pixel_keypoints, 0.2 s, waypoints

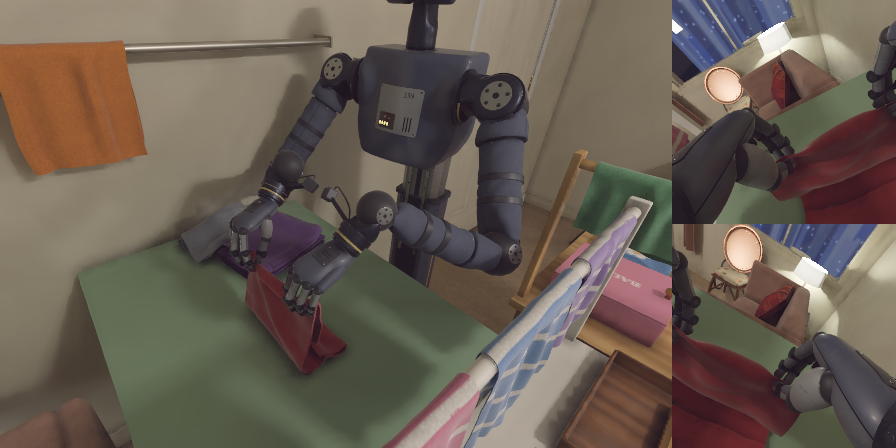R -175 81 750, -2 96 27, -71 18 -68, 2, tips 16 40 123, 21 58 126, 4 57 125, -13 53 122, -28 54 109. L -71 142 657, -30 80 52, 71 -17 68, 1, tips 16 -39 123, 21 -56 125, 5 -55 125, -12 -52 121, -28 -53 110. Base. Camera 1441, 3 -85 -53

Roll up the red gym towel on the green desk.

R421463502427543499421545505t500512496i500492497m500496498r500500500l500500500 L485525502471596499464600505t501487495i500507497m499502499r500500500l500499500 B500500500
